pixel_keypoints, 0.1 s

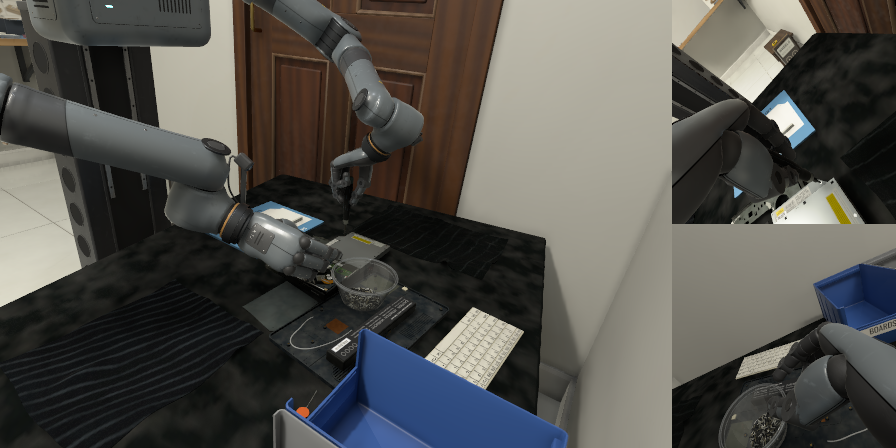R -16 48 661, 69 28 67, 55 39 -73, 8, tips 17 29 123, 25 63 125, 6 44 75, -13 40 66. L 30 -60 923, -12 90 42, 77 35 -54, 8, tips 16 -34 123, 25 -58 124, 6 -59 124, -14 -43 56. Base. Camera 960, 7 -90 -44

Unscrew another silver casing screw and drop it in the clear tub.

R431513500484535503495549497t499501501i500500500m500500500r500500500 L519384502516462504508458498t505464482i499519491m500519489r500500500 B500500500
